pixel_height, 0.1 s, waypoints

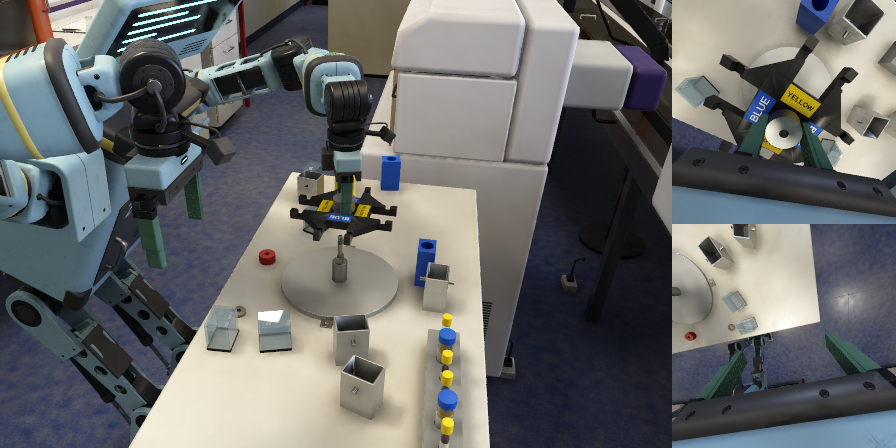R -204 391 620, 0 100 0, -18 0 -98, 110. L 23 534 967, 0 100 1, 11 1 -99, 43. Base. Camera 727, 1 52 86, 100 -1 0

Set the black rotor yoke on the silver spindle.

R176231337500500500500 L339215168500494500491 B500500500
